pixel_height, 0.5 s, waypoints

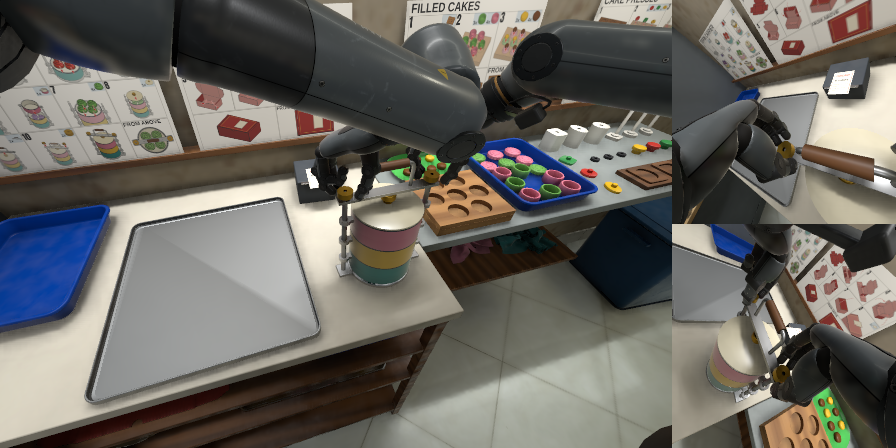R 173 288 436, 0 100 1, -86 0 51, 30, tips 16 23 124, 26 70 124, 6 70 125, -13 40 66. L 18 287 389, 0 100 -1, 88 0 -47, 29, tips 16 -24 123, 26 -70 124, 6 -70 124, -13 -41 65. Base. Head -7 43. Camera 511, 0 69 73, 100 0 0

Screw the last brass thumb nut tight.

R431172223500491500501t500500500i500500500m500500500r500500500 L346188223499478500501t500500500i500499501m500501500r500501502 B500500500
